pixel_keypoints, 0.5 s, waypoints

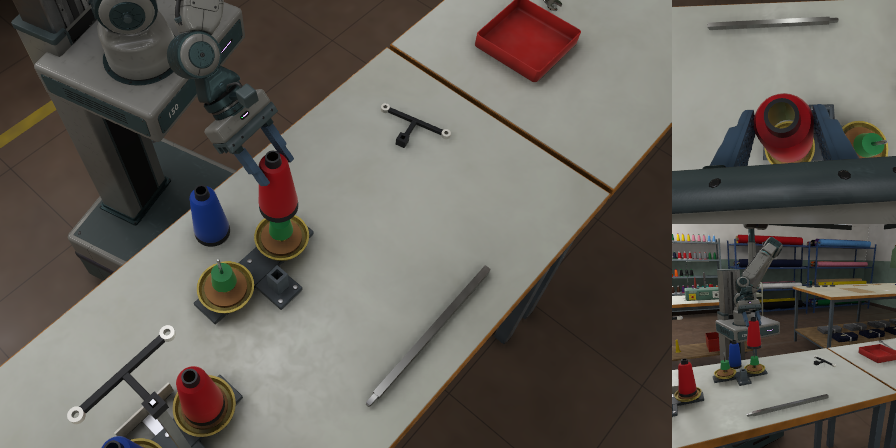R -104 -96 1214, 52 74 43, -62 67 -41, 52. Base. Camera 1264, 0 -51 -86

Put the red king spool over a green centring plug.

R399353535450418532427452536 B500500500
